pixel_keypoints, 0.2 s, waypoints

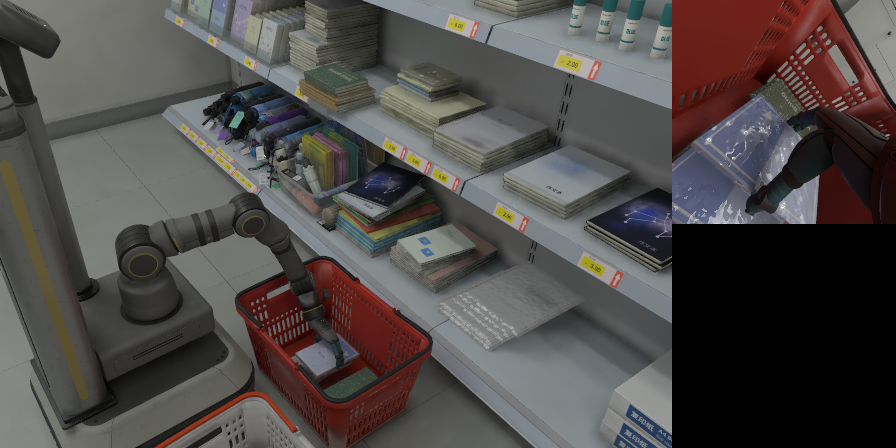R -21 366 1732, -2 86 50, 61 41 -68, 81, tips 13 -18 99, 18 95 102, 3 95 103. Base. Camera 1378, 0 -83 -56

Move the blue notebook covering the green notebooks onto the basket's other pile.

R485637517475672516495701517t500521505i499481505m500490501 B500500500
